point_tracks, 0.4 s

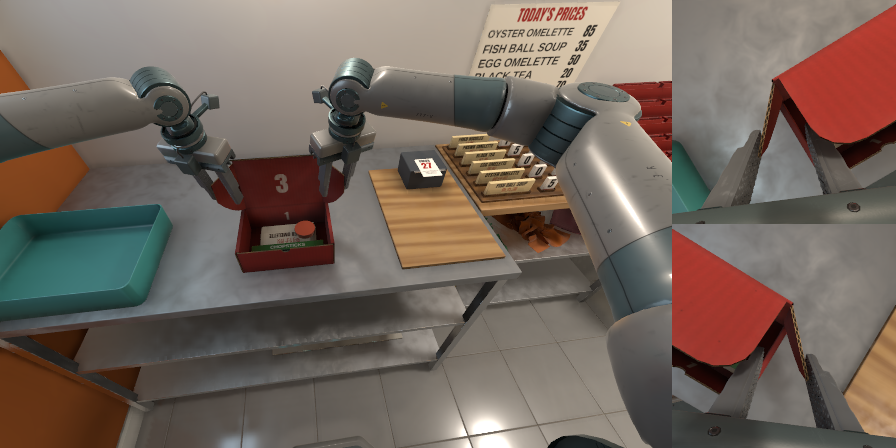R -4 -91 694, -13 53 84, 86 -36 35, 48. L -259 -68 671, 7 51 86, 96 19 -19, 51. Base. Head -7 46. Camera 1427, 0 -69 -72
0: (340.2, 148.6, 0.593)
1: (320.9, 189.9, 0.682)
2: (345.2, 181.2, 0.706)
10: (201.1, 158.2, 0.569)
11: (238.5, 196.8, 0.664)
12: (211.9, 191.7, 0.678)
base: (0.000, 0.000, 0.000)
head: (-0.129, 0.802)

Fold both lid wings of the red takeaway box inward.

0: (329.6, 151.7, 0.585)
1: (314.5, 190.3, 0.681)
2: (338.5, 185.7, 0.694)
10: (212.3, 160.1, 0.564)
11: (244.5, 196.3, 0.666)
12: (219.2, 195.5, 0.668)
